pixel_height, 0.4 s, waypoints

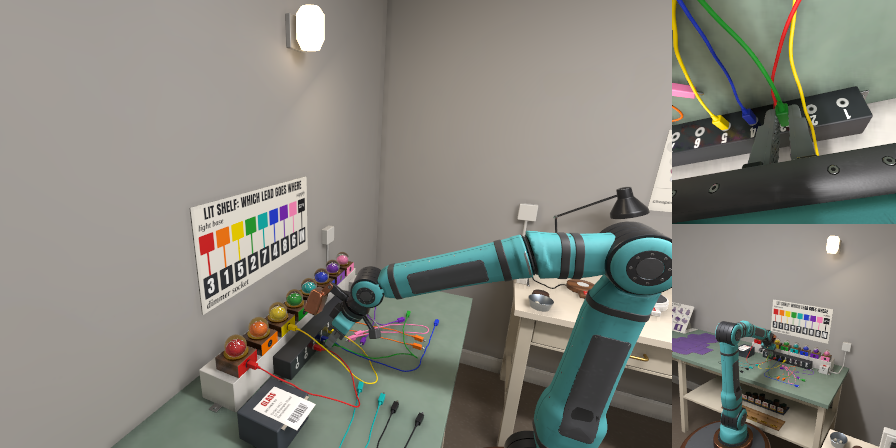R -7 605 850, -43 88 22, -44 0 -90, 12. Camera 681, 0 29 96, 100 -1 0

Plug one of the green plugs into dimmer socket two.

R318357036500499501488
